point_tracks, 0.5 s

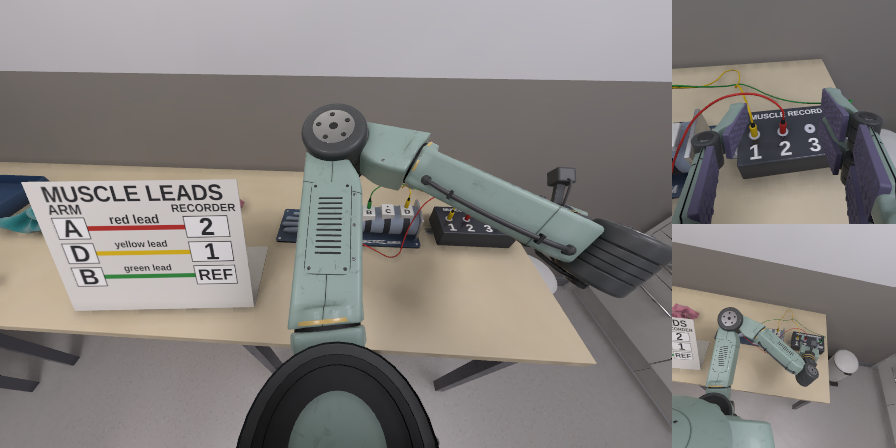R 362 -52 481, 19 -36 91, 98 14 -15, 60. Base. Camera 531, 0 -68 -73
0: (538.8, 218.2, 0.372)
1: (483.3, 196.7, 0.487)
2: (523.9, 201.2, 0.475)
base: (0.000, 0.000, 0.000)

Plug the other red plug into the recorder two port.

done
